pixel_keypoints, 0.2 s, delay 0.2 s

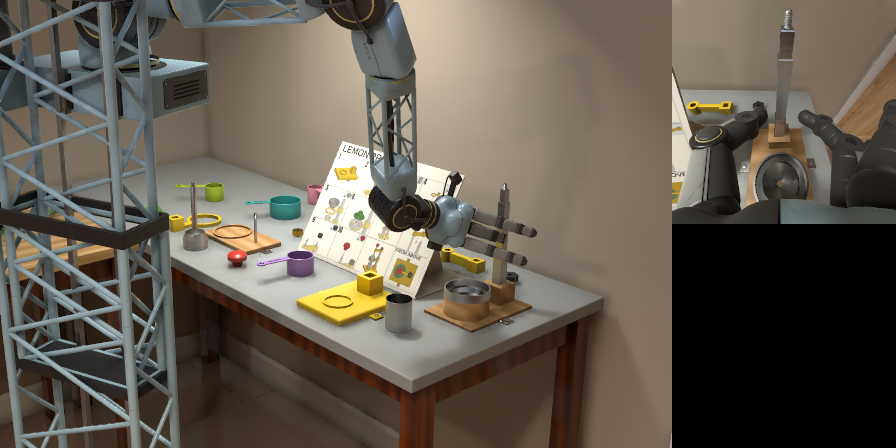R 323 19 2046, 75 20 63, 59 24 -77, 42, tips 0 -35 176, 30 125 157, 0 30 178, -30 125 157. Base. Camera 851, 1 -95 -32

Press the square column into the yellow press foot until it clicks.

R623499516650510514668520517t500506500i500500500m500496500r500500500
